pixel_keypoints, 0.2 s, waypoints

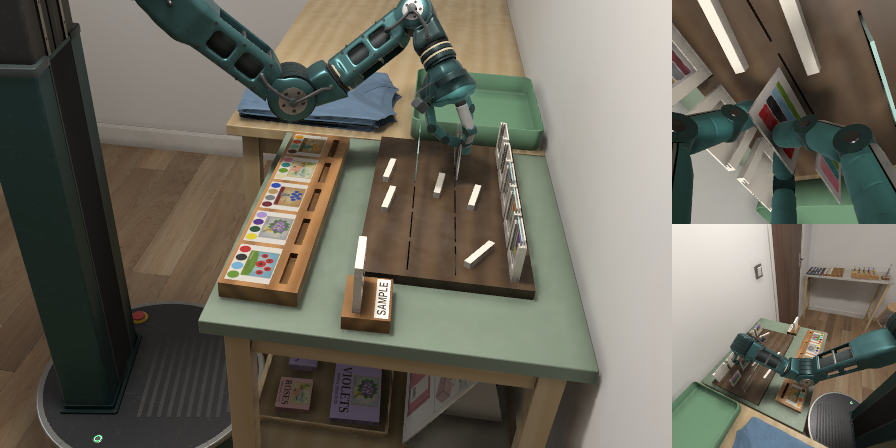R 227 -153 1231, 25 82 51, -35 -41 84, 20, tips 0 -27 152, 0 0 145, -24 14 153. Base. Camera 649, 3 -83 -56

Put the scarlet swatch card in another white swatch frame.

R623265480640362482626350486t500502499i493495494m502499499 B500500500
